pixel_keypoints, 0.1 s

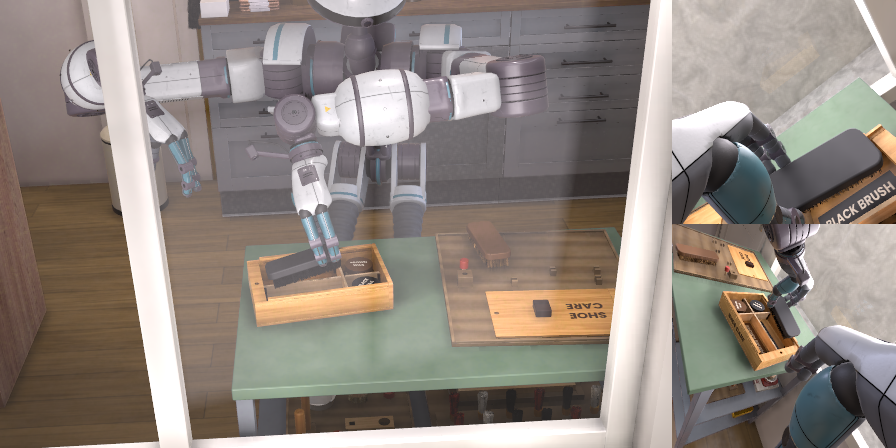R -338 -99 1908, 4 88 47, 72 30 -63, 119, tips 21 -14 152, 30 130 154, 6 130 155. L -26 45 1773, 24 88 40, -17 -37 91, 51, tips 22 -22 153, 30 -93 155, 5 -94 154. Camera 1002, -4 -88 -47

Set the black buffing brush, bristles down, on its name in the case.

R328345500t500500500i500500500m500500500 L470452501483527497488544505t503474495i500517497m500509498
